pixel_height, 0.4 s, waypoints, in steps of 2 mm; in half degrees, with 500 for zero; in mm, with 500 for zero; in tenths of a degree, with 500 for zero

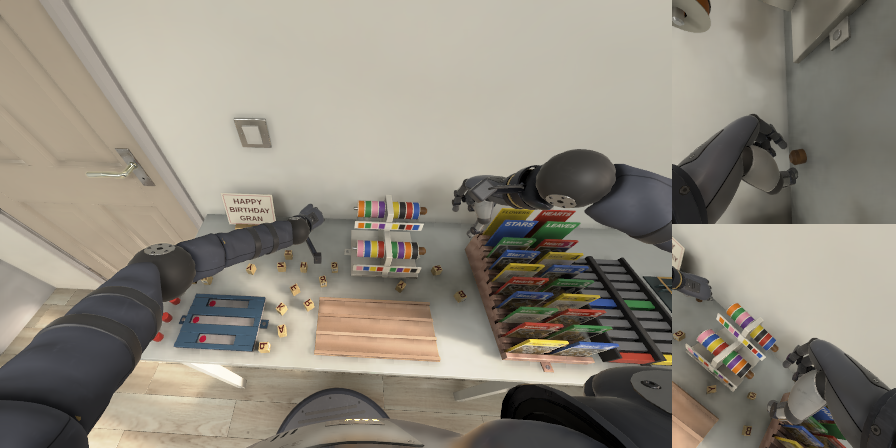R 273 399 348, 0 100 0, -12 0 99, 37, tips 15 11 124, 15 82 125, 6 44 74, -10 40 66, -21 39 59. L -105 672 558, -43 77 47, -74 0 -67, 20, tips 15 -23 124, 15 -71 125, 7 -43 75, -10 -41 66, -22 -40 59. Base. Camera 1507, 0 77 64, 100 0 0

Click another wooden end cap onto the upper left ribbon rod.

R463218554500500500499t500500500i500500500m500500500r500500500l500501500 L306226409500500500490t500496500i500503500m500500499r500500499l500500500 B500500500
